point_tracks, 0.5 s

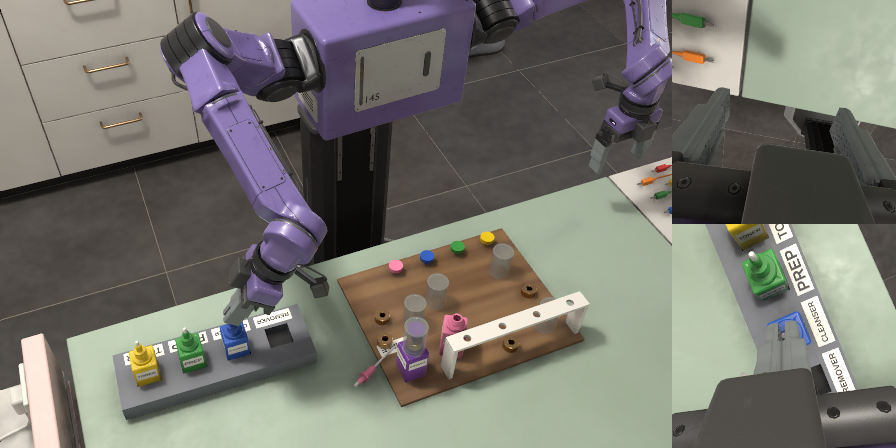R -165 147 1207, -51 64 58, -11 -72 69, 4. L 561 -132 1482, 0 68 73, -91 30 -28, 94. Base. Camera 1971, 0 -68 -73
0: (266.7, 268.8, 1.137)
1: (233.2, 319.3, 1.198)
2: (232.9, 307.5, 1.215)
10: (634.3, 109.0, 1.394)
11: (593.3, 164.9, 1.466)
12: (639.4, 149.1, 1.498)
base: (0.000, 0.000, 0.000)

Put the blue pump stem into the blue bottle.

0: (266.8, 269.2, 1.138)
1: (233.5, 325.2, 1.192)
2: (233.0, 302.6, 1.223)
10: (634.4, 108.9, 1.394)
11: (593.4, 164.8, 1.466)
12: (639.5, 149.1, 1.498)
